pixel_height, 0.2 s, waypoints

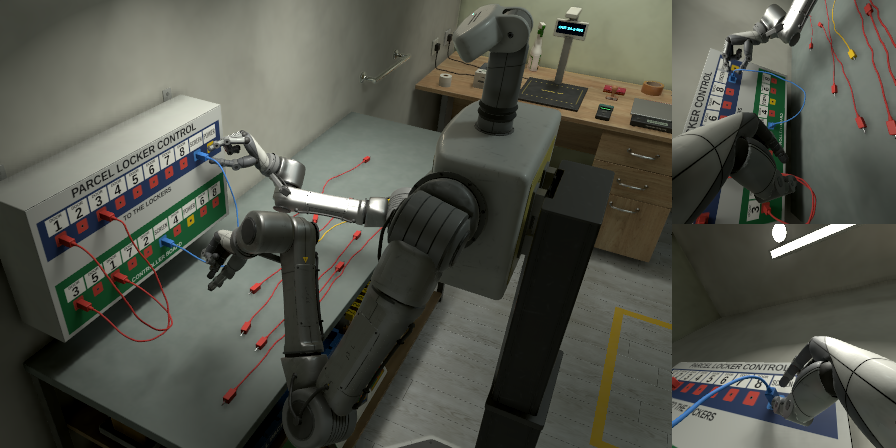R -283 694 1332, -92 2 -39, -2 -100 -1, 7, tips 16 36 133, 17 70 135, 7 49 68, -11 46 60. L -231 795 967, -54 83 -14, 24 0 -97, 10, tips 16 -32 134, 16 -70 135, 7 -47 80, -11 -44 71. Base. Camera 1028, 2 56 83, 100 -3 0

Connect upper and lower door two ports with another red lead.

R225152337511503490503t500497500i500500499m500499505r500498506 L218277223499494501499t500500499i500500500m500500500r500501499 B500500500
